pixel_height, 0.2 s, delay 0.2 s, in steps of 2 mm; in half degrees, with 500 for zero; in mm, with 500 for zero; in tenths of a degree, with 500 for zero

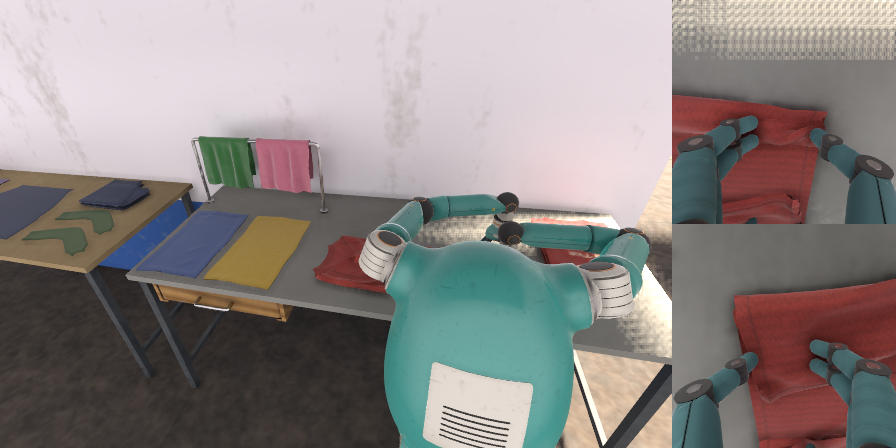R 478 858 846, 0 100 1, -95 0 30, 57, tips 0 -37 145, 12 36 146, -12 36 146. L 532 857 1012, 0 100 -1, 96 0 -28, 57, tips 0 38 145, 12 -36 147, -12 -36 147. Base. Camera 1683, -3 55 83, 100 6 0

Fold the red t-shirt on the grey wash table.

R494290411500500500501t500500500i500500500m500500500 L492258412500500500501t500500500i500500500m500499499 B500500500
